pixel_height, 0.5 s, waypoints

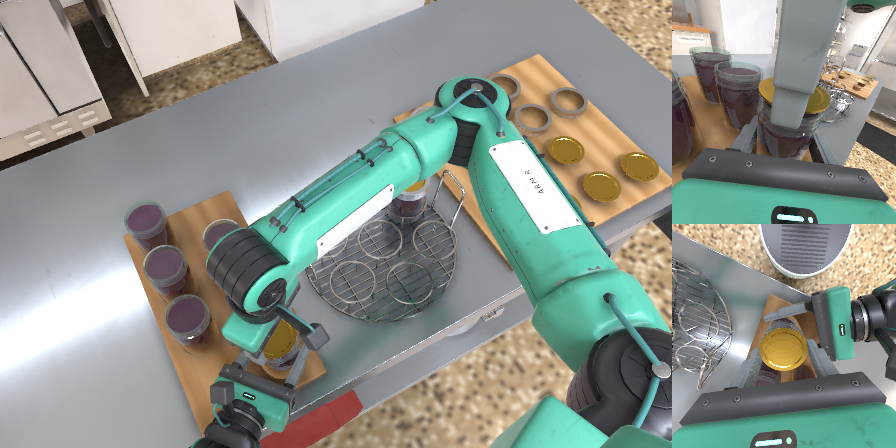R -108 760 275, 0 100 0, -46 0 -89, 66. L -102 827 284, 35 24 91, 93 0 -36, 65. Base. Camera 882, -2 86 52, 100 2 0

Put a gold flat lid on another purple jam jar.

R272336113500500500519 L281343055500501500484 B500501500
